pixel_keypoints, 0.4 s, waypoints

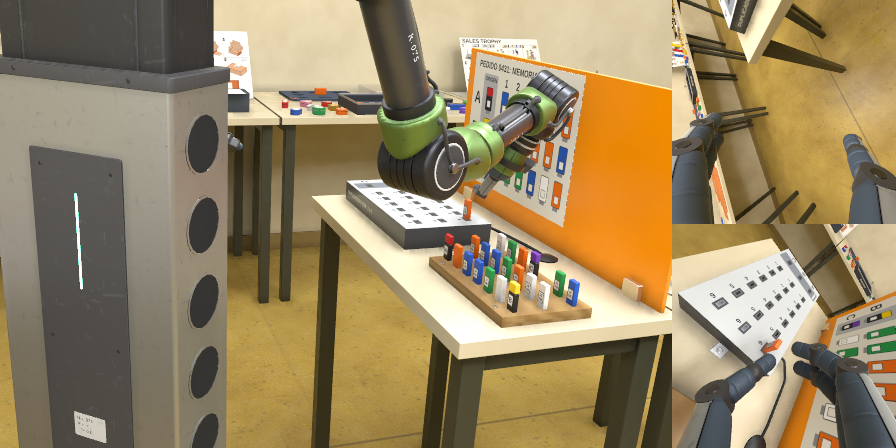R 285 -85 1457, -23 33 91, 42 -81 40, 17, tips 0 -17 145, 12 17 147, -12 17 146. L -239 -104 1546, 24 46 86, -29 87 -39, 126, tips 0 75 145, 12 -74 147, -12 -74 147. Base. Camera 1263, 5 -95 -31

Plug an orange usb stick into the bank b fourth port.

R689382485655451470648432470t500500500i500500500m500500500 L362376500 B500500500
